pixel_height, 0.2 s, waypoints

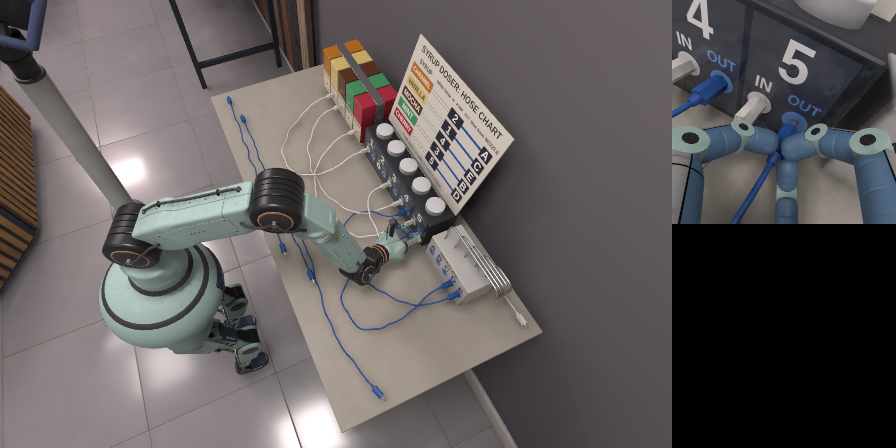R 226 1034 550, 69 39 61, 58 20 -79, 9, tips 0 -14 133, 6 3 129, -13 10 133. Base. Camera 1086, 0 87 49, 100 1 0

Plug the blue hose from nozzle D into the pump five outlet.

R412233053501501498491t500508495i499499499m510490491 B500500500
